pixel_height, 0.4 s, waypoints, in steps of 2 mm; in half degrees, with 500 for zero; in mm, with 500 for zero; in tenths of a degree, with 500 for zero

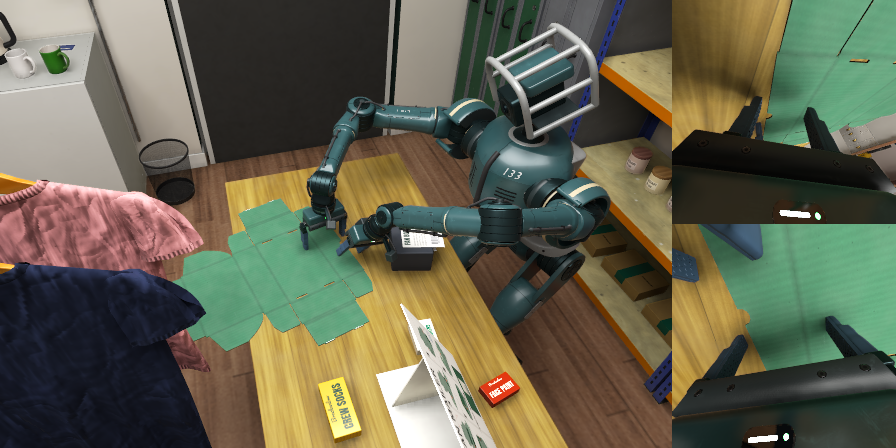R -55 1071 1029, -2 100 -1, -88 -2 -47, 110. L 22 1050 963, -49 85 22, -82 -35 -46, 60. Base. Camera 1884, -1 70 71, 100 2 0

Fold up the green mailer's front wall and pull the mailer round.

R323241399500499500501 L349250415500500500500 B500500500
